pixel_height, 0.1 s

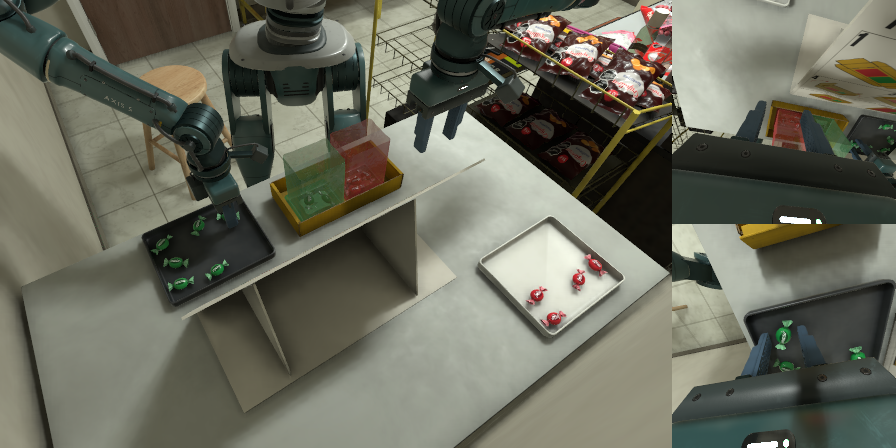R -205 630 484, 0 100 0, 53 0 -85, 38. L 164 443 498, 0 100 0, -85 1 -52, 49. Base. Camera 652, 1 81 59, 100 -1 0

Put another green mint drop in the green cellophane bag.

R226213018500501500498 L434136208 B500500500
